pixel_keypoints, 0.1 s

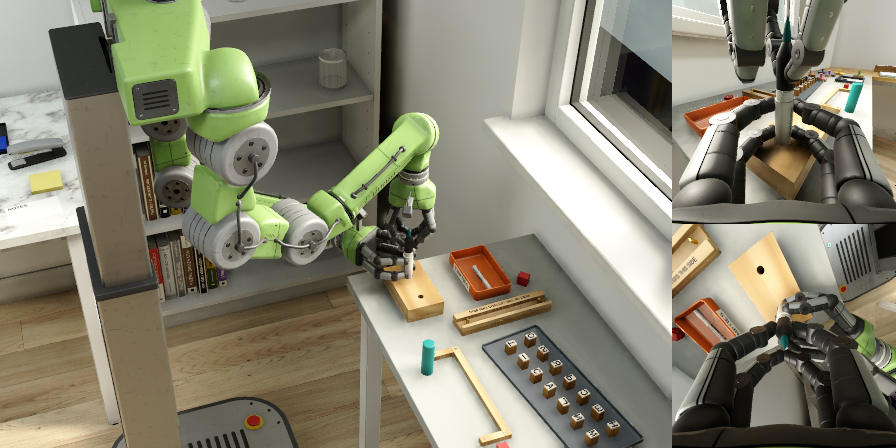R 153 26 2008, 1 79 62, -99 -10 13, 11, tips 19 -13 146, 18 14 146, -18 4 145, -18 -5 145. L 147 82 2032, 81 36 -46, -59 50 -64, 12, tips 18 14 145, 18 -14 145, -18 -15 146, -18 14 145. Base. Camera 1382, -1 -79 -61

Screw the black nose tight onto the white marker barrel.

R579448498580521497572516500t500524487i500465480m500469479r500530480 L522526500567561502572553498t500471483i501542472m501541473r501458471 B500500500
